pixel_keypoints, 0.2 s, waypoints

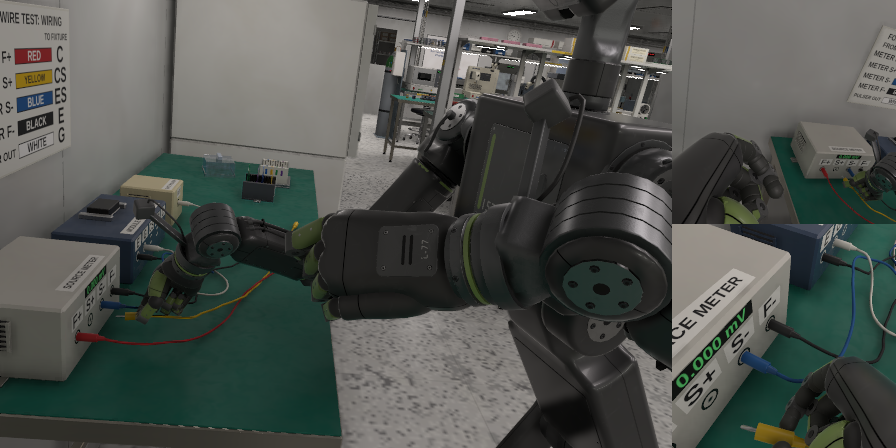R -317 157 881, -52 85 -6, -27 -10 96, 2, tips 18 34 106, 19 57 108, 7 45 63, -10 43 56, -22 42 51. L 7 37 471, -23 28 93, 97 16 19, 14, tips 17 -27 107, 18 -67 108, 6 -44 74, -10 -40 66, -21 -39 60. Base. Camera 512, 13 -94 -31

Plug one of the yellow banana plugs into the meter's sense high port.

R331558494289654502291650497t501503499i501497498m500500500r500500500l500500501 L552505499529566500487557499t500500500i500500500m500500500r500500500l500500500 B500500500
